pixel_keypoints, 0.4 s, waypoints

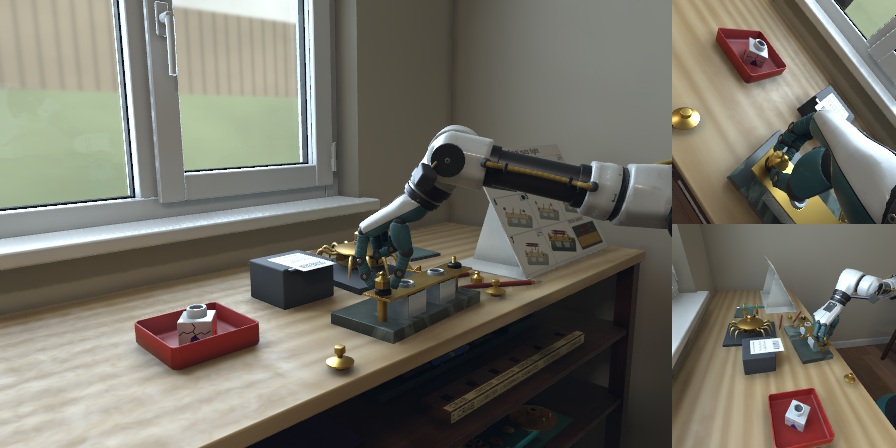R 74 86 822, 2 99 17, -92 -5 40, 17, tips 15 30 124, 24 64 125, 6 61 124, -10 41 57, -21 41 52. Base. Camera 317, -2 -98 -18

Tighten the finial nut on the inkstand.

R545466500549583496543578504t503520494i498490497m500492496r500502499l501500500 B500500500
